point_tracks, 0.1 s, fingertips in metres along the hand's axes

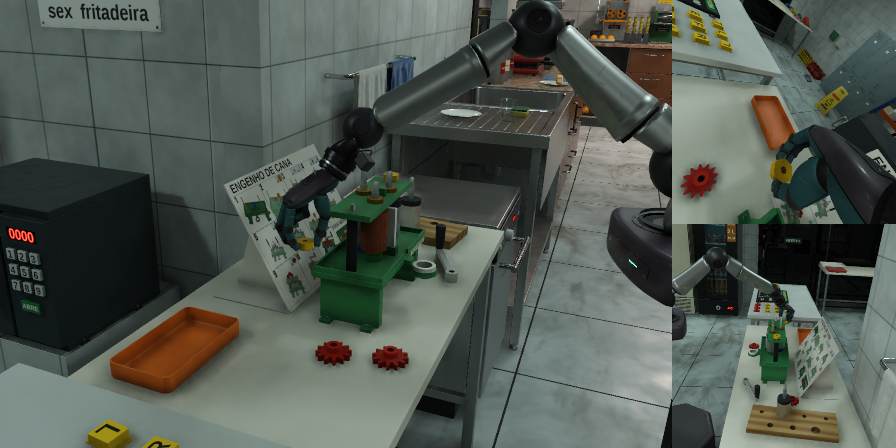R -57 33 1200, 0 94 33, -96 8 -25, 27, tips 13 26 124, 24 67 125, 7 69 125, -10 43 56, -22 42 51. Base. Camera 1380, 1 -94 -34
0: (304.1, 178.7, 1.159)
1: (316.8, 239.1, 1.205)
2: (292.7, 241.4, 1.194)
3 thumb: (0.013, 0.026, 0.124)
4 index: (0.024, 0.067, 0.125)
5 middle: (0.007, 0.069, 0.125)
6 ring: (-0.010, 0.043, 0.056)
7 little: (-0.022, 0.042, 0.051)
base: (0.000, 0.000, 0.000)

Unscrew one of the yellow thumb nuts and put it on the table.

0: (297.2, 199.9, 1.168)
1: (306.1, 260.1, 1.210)
2: (289.6, 260.2, 1.208)
3 thumb: (0.016, 0.049, 0.118)
4 index: (0.023, 0.057, 0.122)
5 middle: (0.006, 0.058, 0.122)
7 little: (-0.022, 0.041, 0.051)
